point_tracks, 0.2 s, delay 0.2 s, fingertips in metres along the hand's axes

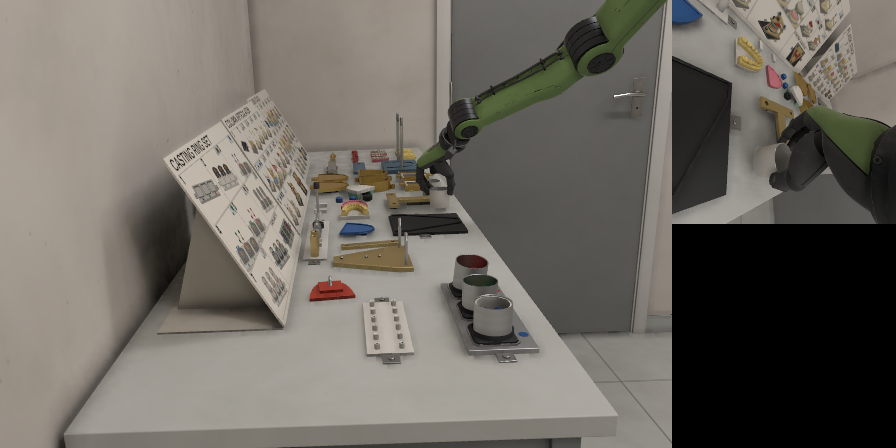R 253 -86 1489, 30 77 56, -77 -15 62, 43, tips 15 17 124, 24 75 126, 6 75 126, -10 40 63. Base. Camera 406, -4 -96 -28
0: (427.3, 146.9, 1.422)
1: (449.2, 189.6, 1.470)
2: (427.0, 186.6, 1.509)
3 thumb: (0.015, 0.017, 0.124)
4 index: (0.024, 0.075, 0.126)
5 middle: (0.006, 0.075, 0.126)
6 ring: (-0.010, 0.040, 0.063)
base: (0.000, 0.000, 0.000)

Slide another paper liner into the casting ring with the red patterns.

0: (419.1, 124.0, 1.397)
1: (445.0, 166.9, 1.435)
2: (431.3, 164.9, 1.473)
3 thumb: (0.015, 0.025, 0.124)
4 index: (0.023, 0.069, 0.125)
5 middle: (0.006, 0.072, 0.124)
6 ring: (-0.010, 0.040, 0.059)
